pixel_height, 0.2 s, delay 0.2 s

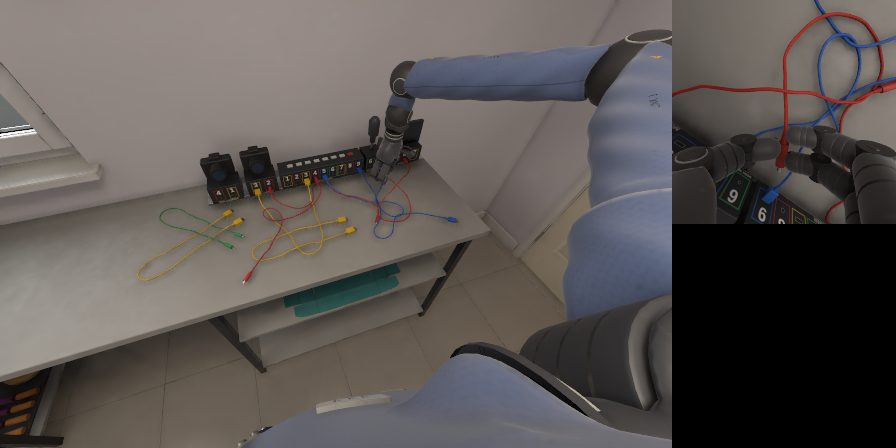R 180 631 786, -2 99 10, -60 7 -80, 4, tips 0 -15 159, 15 11 160, -15 12 160. Base. Head -19 49. Camera 709, 0 76 66, 100 0 0

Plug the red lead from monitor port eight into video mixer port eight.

R365177077505534493496t500503499i500498499m500497499 B500500500
